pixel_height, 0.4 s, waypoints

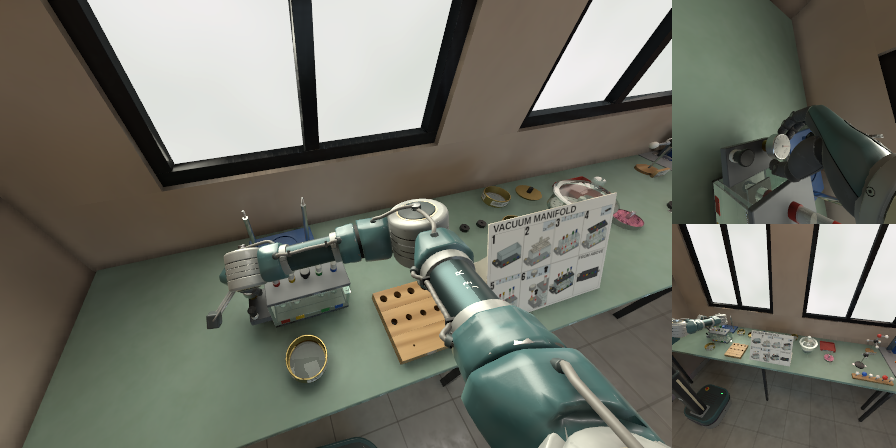R -228 597 339, 20 96 20, -88 9 46, 41, tips 15 19 125, 24 75 125, 7 75 125, -10 40 66, -21 39 60. Base. Head -12 46. Camera 703, 0 72 69, 100 0 0

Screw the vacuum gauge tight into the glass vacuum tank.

R249287107499512501481t500511498i499495499m500496499r500500497l501500497
